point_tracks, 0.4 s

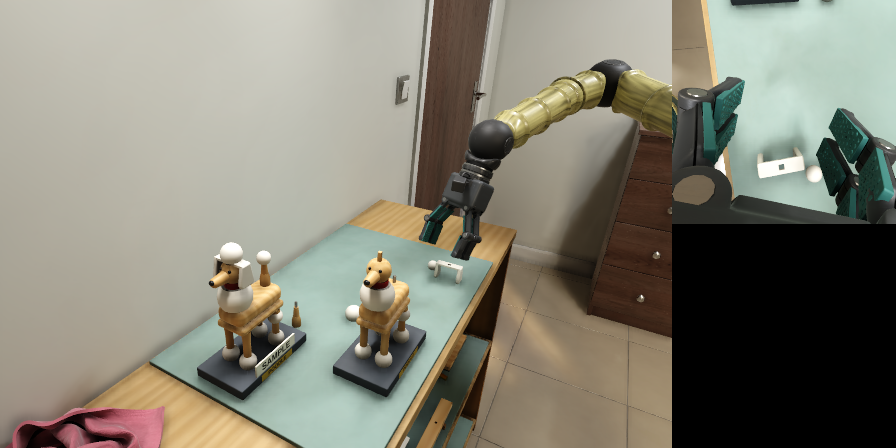R 229 43 942, -37 92 14, -58 -34 74, 77. Camera 549, 2 -91 -42
0: (467.3, 190.6, 0.925)
1: (462.0, 252.6, 0.906)
2: (427.0, 235.1, 0.978)

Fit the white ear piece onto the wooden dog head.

0: (466.4, 195.0, 0.982)
1: (470.9, 253.9, 0.960)
2: (429.9, 240.8, 1.014)
